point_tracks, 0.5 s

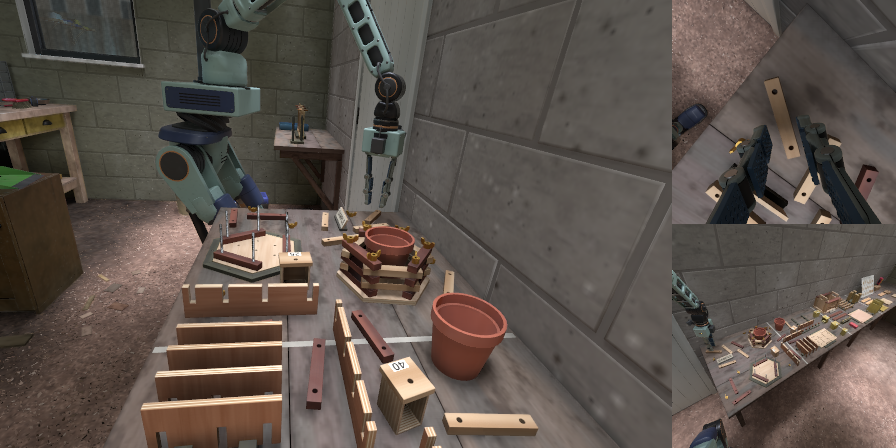R 109 -72 906, -8 92 38, 90 23 -37, 29. Base. Camera 334, 8 -92 -38
0: (380.8, 153.1, 0.861)
1: (366.4, 195.1, 0.915)
2: (383.5, 198.8, 0.897)
base: (0.000, 0.000, 0.000)

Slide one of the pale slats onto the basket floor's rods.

0: (379.6, 159.6, 0.868)
1: (365.6, 201.0, 0.922)
2: (382.6, 204.7, 0.904)
